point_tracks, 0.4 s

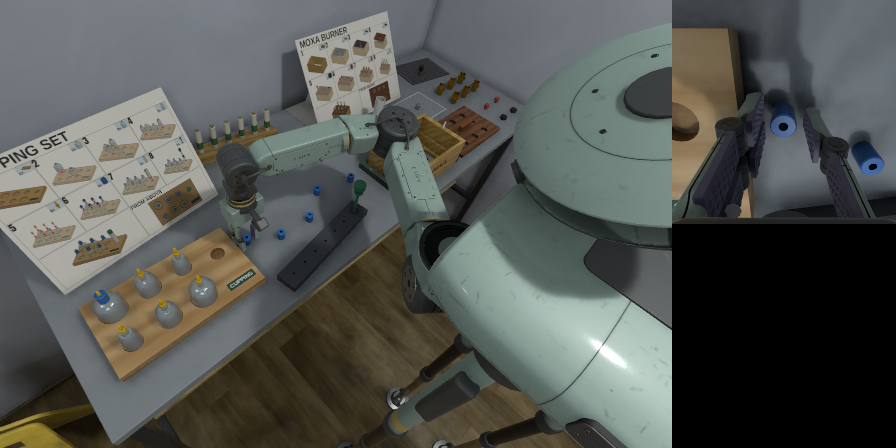R -226 33 914, -11 61 79, 72 -50 48, 33. Base. Camera 1610, 11 -61 -79
0: (241.6, 205.6, 0.819)
1: (237.0, 241.5, 0.901)
2: (254.5, 230.8, 0.927)
base: (0.000, 0.000, 0.000)

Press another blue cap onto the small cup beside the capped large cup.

0: (241.7, 206.2, 0.821)
1: (239.8, 240.3, 0.907)
2: (252.0, 232.9, 0.925)
